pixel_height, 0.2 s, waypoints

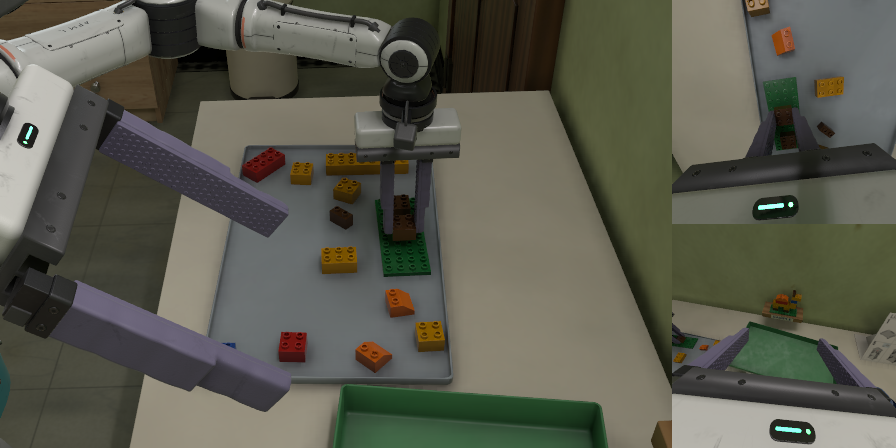R -52 335 343, 78 62 4, 5 0 -100, 128. L 73 728 874, 0 100 0, -100 0 -4, 30. Base. Camera 774, -2 64 77, 100 3 0

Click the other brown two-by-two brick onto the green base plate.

R260289439 L402224041500500499491 B500500500
